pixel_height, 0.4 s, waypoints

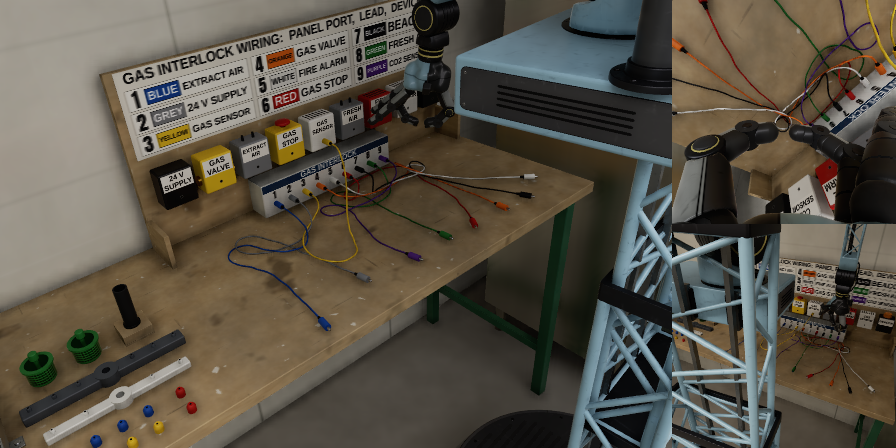R 171 567 1369, -11 99 9, -97 -13 21, 12, tips 0 -19 158, 30 123 159, 0 17 160, -30 125 157. Base. Camera 757, -5 53 85, 100 9 0

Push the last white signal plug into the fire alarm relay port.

R466128163500552497501t500500500i500502498m500500500r500500500 B500500500
